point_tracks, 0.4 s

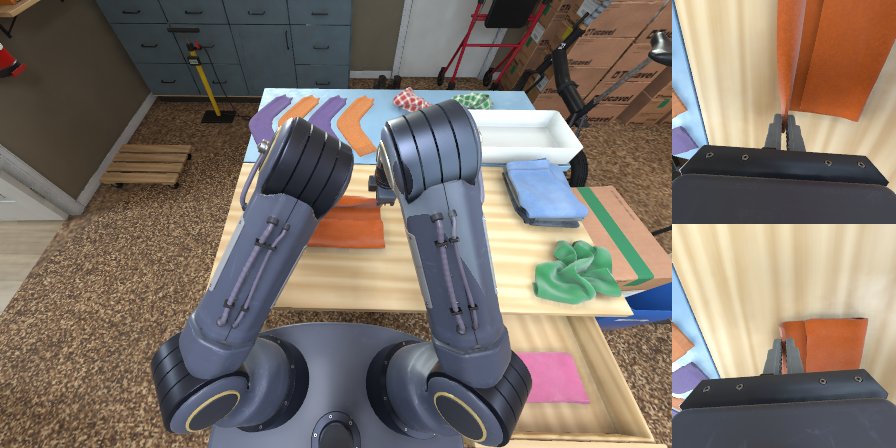R 134 -74 808, 1 36 93, -3 93 -36, 6. L -107 -79 810, 1 36 93, -3 93 -36, 6. Base. Camera 1527, 0 -54 -84
0: (385.9, 178.0, 0.696)
1: (379.1, 194.7, 0.812)
2: (379.4, 202.5, 0.803)
10: (293.7, 176.2, 0.698)
11: (299.3, 200.8, 0.805)
12: (300.0, 193.0, 0.815)
base: (0.000, 0.000, 0.000)

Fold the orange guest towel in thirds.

0: (387.6, 196.7, 0.672)
1: (380.1, 206.7, 0.791)
2: (380.3, 215.5, 0.784)
10: (292.0, 193.7, 0.676)
11: (298.2, 213.2, 0.788)
12: (298.9, 204.4, 0.796)
